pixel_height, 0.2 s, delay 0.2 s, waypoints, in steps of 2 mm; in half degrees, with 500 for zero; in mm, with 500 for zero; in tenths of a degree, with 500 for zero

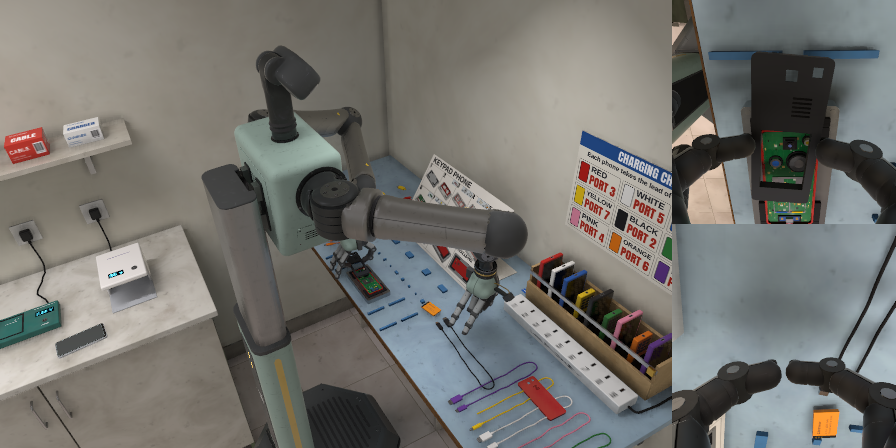R 302 1142 1090, -1 100 0, -77 0 -64, 2, tips 0 -11 129, 23 103 129, 0 9 130, -23 103 129. L -51 1170 1369, -1 100 1, 94 1 35, 40, tips 0 31 129, 23 -80 144, 0 -27 131, -23 -78 145. Base. Camera 2066, -6 59 81, 99 10 0

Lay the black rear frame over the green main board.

R480310462499500500501t500500500i500500500m500500500r500500500 L365276444501491502486t500495499i500501501m500507498r500500500 B500500500
